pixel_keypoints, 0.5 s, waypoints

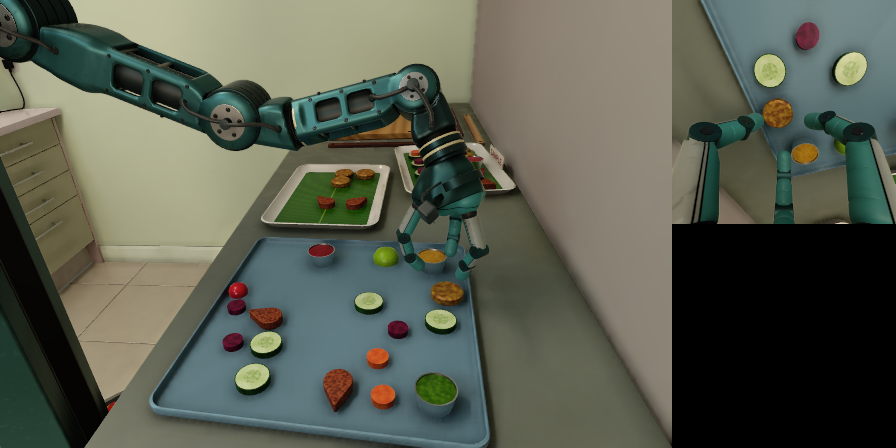R 160 53 662, 5 88 46, -52 -37 77, 55, tips 0 -36 152, 31 18 152, -31 18 152. Base. Camera 427, -6 -89 -46

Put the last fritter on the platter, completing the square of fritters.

R614461498628590497592556498t500501500i499499500m500500500 B500500500
